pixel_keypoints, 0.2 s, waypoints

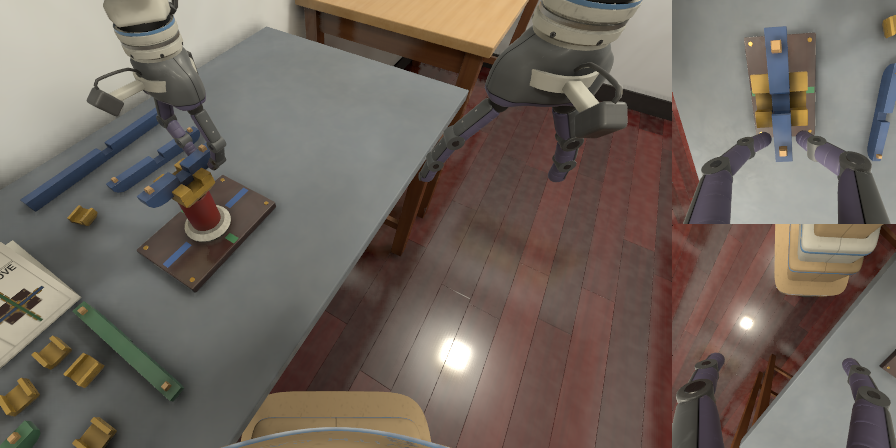R 178 -60 365, 0 58 82, -100 0 0, 126, tips 0 -74 146, 0 74 147. L -195 -100 470, 0 60 80, -84 -44 33, 26, tips 0 21 146, 0 -22 147. Base. Head 0 54. Camera 466, 0 -58 -82

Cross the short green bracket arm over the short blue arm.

R727268494730423496601423496 L327262476351377483376397479t500500500i500500500 B500500500
